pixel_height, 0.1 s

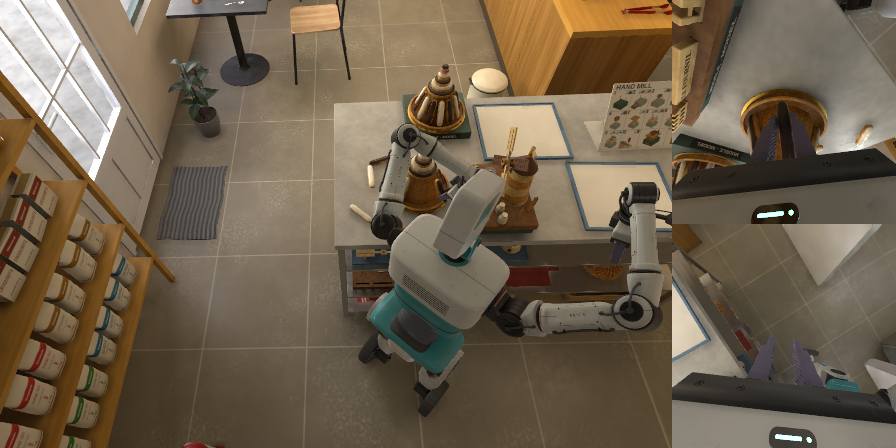R 787 1175 606, 20 97 -17, -64 0 -77, 32. L 379 1456 1042, -27 88 38, -71 9 -70, 24. Base. Camera 1565, -4 85 53, 100 4 0

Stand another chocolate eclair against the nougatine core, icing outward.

L440193102505515509496 B500500500
